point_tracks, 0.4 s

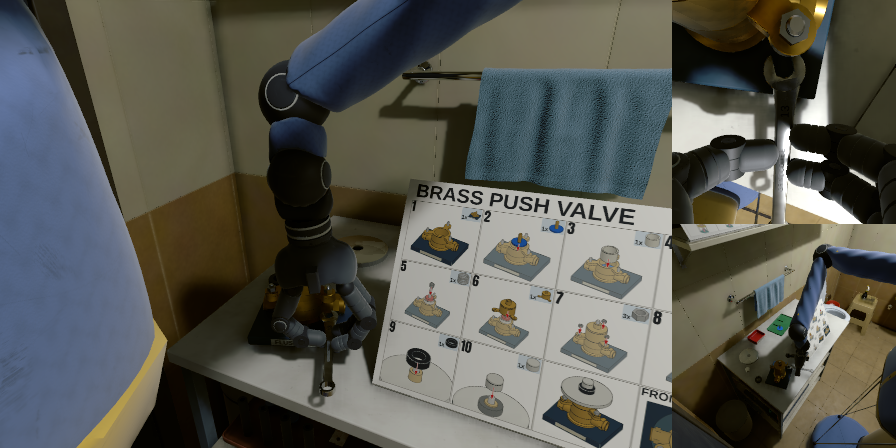R -9 177 649, 14 90 42, 99 -12 -8, 7, tips 0 -16 158, 15 13 160, -15 13 160. Camera 1276, -4 -91 -42
0: (316.3, 273.4, 0.599)
1: (320.2, 342.8, 0.650)
2: (337.8, 341.1, 0.648)
3: (0.000, -0.016, 0.158)
4: (0.015, 0.013, 0.160)
5: (-0.015, 0.013, 0.160)

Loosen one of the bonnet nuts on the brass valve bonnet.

0: (315.9, 271.9, 0.594)
1: (322.0, 342.3, 0.644)
2: (335.4, 341.0, 0.642)
3: (0.000, -0.012, 0.157)
4: (0.015, 0.010, 0.159)
5: (-0.015, 0.010, 0.159)
